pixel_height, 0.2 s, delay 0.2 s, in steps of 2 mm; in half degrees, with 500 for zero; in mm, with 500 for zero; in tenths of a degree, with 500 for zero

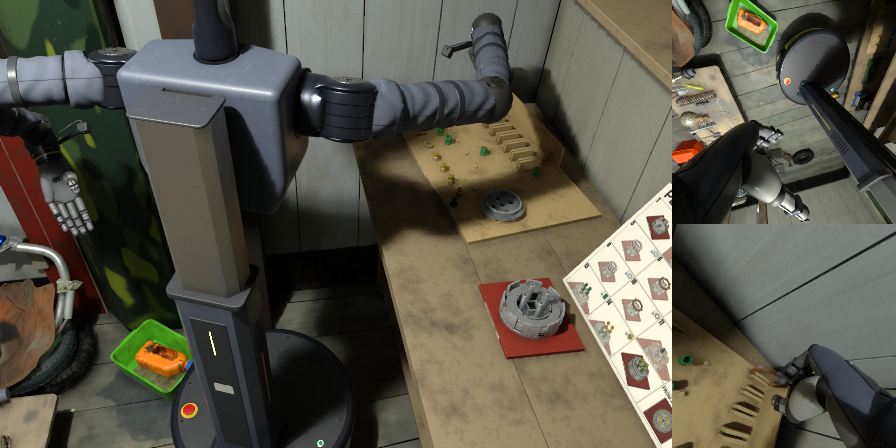R 401 821 1448, 36 93 0, -13 5 99, 9, tips 15 30 124, 15 64 126, 7 44 74, -10 40 66, -21 39 59. L -581 886 993, 59 9 -80, 10 -99 -4, 96, tips 15 12 123, 21 -106 124, 4 -106 125, -13 -107 122, -28 -104 102. Base. Camera 1798, 0 69 73, 100 1 0

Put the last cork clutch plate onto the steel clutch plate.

R482071485515495500499t500500500i500500500m500500500r500500500l500500500 L081208456 B500500500
